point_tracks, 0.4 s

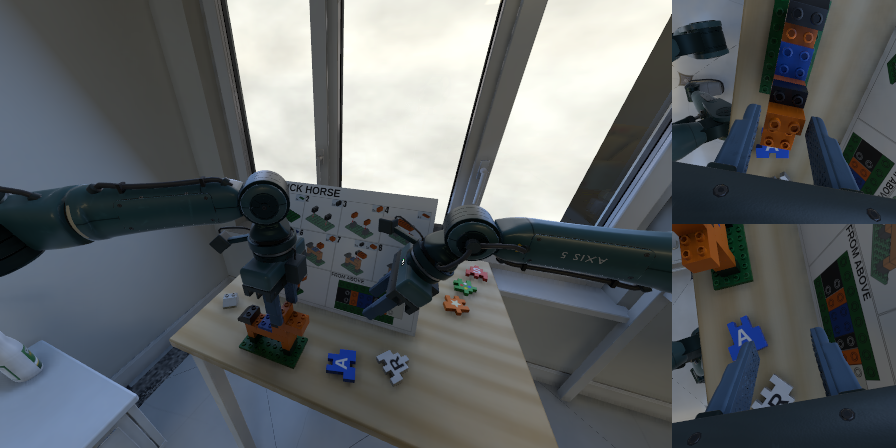R 71 144 420, -53 64 56, 33 -45 83, 46. L -92 148 400, 1 88 47, 34 -45 83, 40. Base. Camera 447, 0 -88 -48
0: (420.2, 265.7, 0.354)
1: (369.2, 313.7, 0.393)
2: (375.9, 287.9, 0.448)
10: (274.1, 250.2, 0.344)
11: (291.7, 293.8, 0.425)
12: (273.8, 319.3, 0.375)
base: (0.000, 0.000, 0.000)

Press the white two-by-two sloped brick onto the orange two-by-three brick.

0: (423.3, 321.3, 0.342)
1: (346.1, 336.2, 0.367)
2: (356.1, 306.2, 0.422)
10: (256.1, 236.9, 0.360)
11: (279.8, 281.2, 0.442)
12: (253.1, 304.1, 0.392)
